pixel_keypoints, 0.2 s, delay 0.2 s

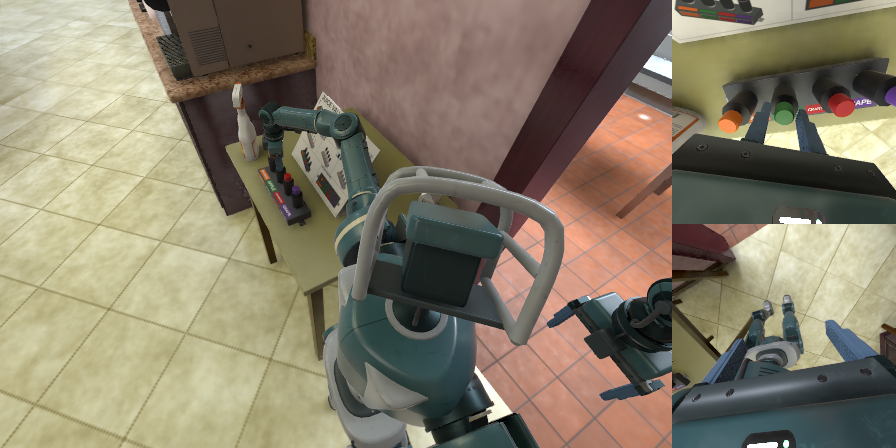R 412 221 528, -2 62 78, 30 75 -59, 110. L -211 -224 1176, -1 63 78, 12 77 -62, 36. Base. Camera 907, 1 -62 -78

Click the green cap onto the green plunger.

R797656501 L438364489443413490443398490
